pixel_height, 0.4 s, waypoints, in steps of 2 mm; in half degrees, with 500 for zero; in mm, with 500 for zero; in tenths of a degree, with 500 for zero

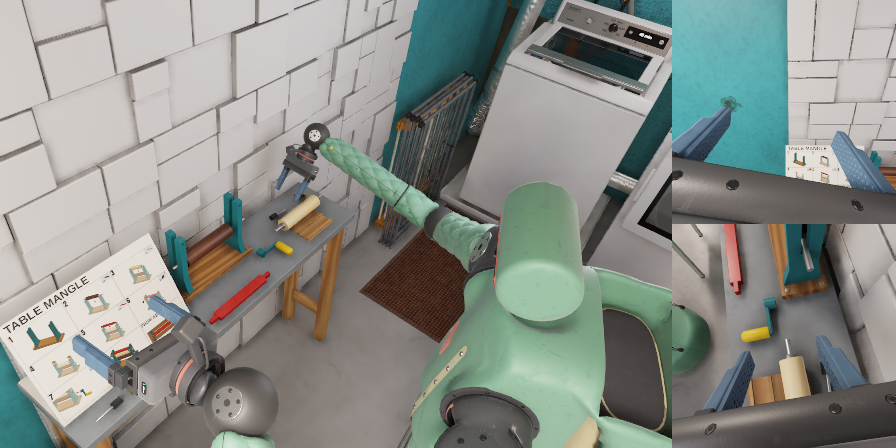R -31 1133 1389, -38 80 -47, -81 -5 58, 68. L -217 609 436, -83 7 55, 55 25 80, 110. Base. Camera 2090, 8 67 74, 99 -11 0

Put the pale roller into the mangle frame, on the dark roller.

R298197441495500497500 L121323741500500500500 B500500500
